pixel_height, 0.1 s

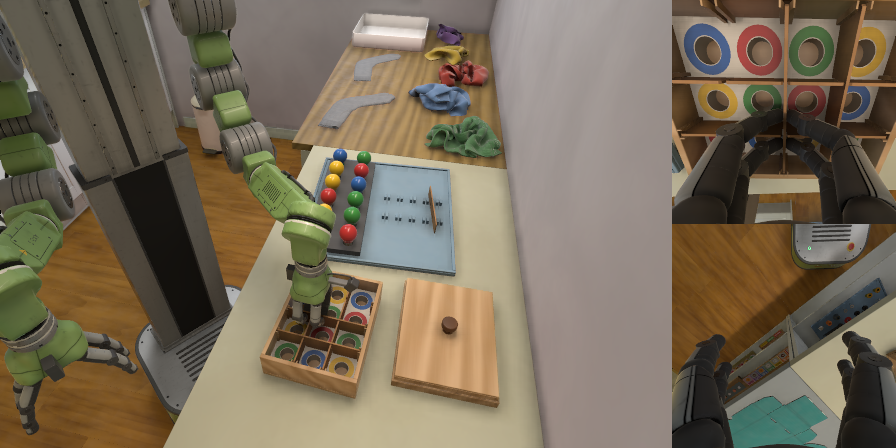R -403 636 313, 0 100 0, 77 0 64, 126, tips 18 -74 147, 18 74 147, -18 74 147, -18 -74 147. L -44 724 513, 0 100 0, -29 0 -96, 0, tips 18 9 145, 18 -8 146, -18 -7 146, -18 9 146. Base. Camera 784, 0 67 74, 100 0 0

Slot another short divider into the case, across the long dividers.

R079386147 L313314057500500500503t500501499i500499499m500499499r500500499 B500500500
